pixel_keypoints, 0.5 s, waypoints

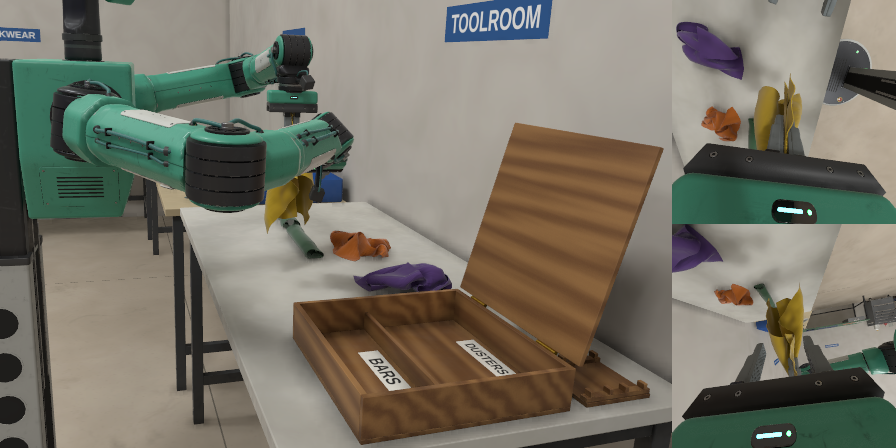R -62 -107 1367, -23 24 94, -97 4 -25, 56. L -104 -187 1498, -4 97 24, -97 3 -25, 3. Base. Camera 1378, 4 -97 -24

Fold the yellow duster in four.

R478410529479418527453418530 L456301500449379499461379501 B500500500
